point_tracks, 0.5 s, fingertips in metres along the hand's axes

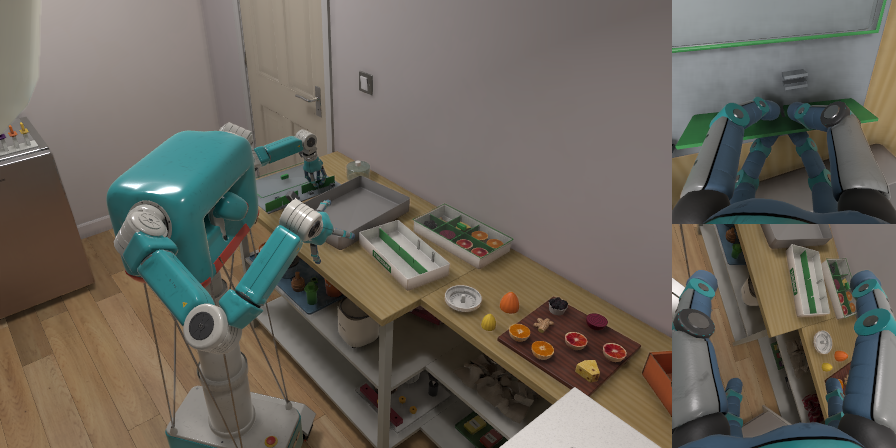R -33 19 1382, 19 12 97, 97 15 -21, 126, tips 0 -73 123, 72 0 123, 0 72 123, -72 0 123. L -78 -177 2379, 20 76 62, 22 -65 72, 15, tips 0 14 123, 14 0 123, 0 -15 123, -14 0 123. Base. Camera 1172, -3 -84 -54
0: (310.3, 224.8, 1.265)
1: (293.6, 226.3, 1.398)
2: (350.5, 235.2, 1.367)
3 thumb: (0.000, -0.073, 0.123)
4 index: (0.072, 0.000, 0.123)
5 middle: (0.000, 0.072, 0.123)
6 ring: (-0.072, 0.000, 0.123)
10: (310.3, 158.0, 2.304)
11: (317.6, 178.9, 2.392)
12: (315.6, 183.9, 2.367)
13 thumb: (0.000, 0.014, 0.123)
14 index: (0.014, 0.000, 0.123)
15 middle: (0.000, -0.015, 0.123)
16 ring: (-0.014, 0.000, 0.123)
base: (0.000, 0.000, 0.000)

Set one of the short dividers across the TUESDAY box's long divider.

0: (310.3, 224.8, 1.265)
1: (293.6, 226.3, 1.398)
2: (350.6, 235.2, 1.367)
10: (310.4, 158.0, 2.304)
11: (317.3, 179.8, 2.387)
12: (316.0, 183.0, 2.371)
13 thumb: (0.000, 0.008, 0.122)
14 index: (0.004, 0.000, 0.121)
15 middle: (0.000, -0.004, 0.121)
16 ring: (-0.005, 0.000, 0.121)
